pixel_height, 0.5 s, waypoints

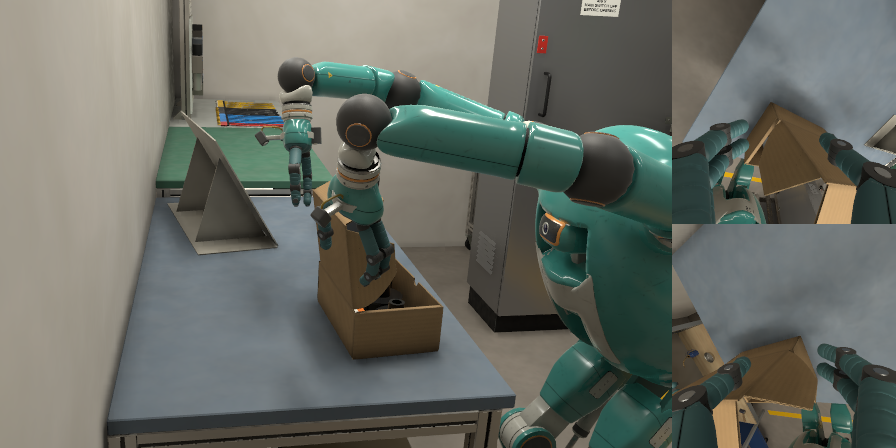R -54 361 1270, 7 94 -34, 8 33 94, 72, tips 0 -45 145, 12 44 146, -12 44 147. L 36 365 964, -3 93 36, -72 -27 64, 77, tips 0 48 146, 12 -46 147, -12 -47 147. Base. Camera 566, 1 31 95, 100 -5 0

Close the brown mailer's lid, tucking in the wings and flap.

R303201205500500501499t500501500i500500500m500500500 L343247202499501501499t500501500i500499500m500500500 B501500500
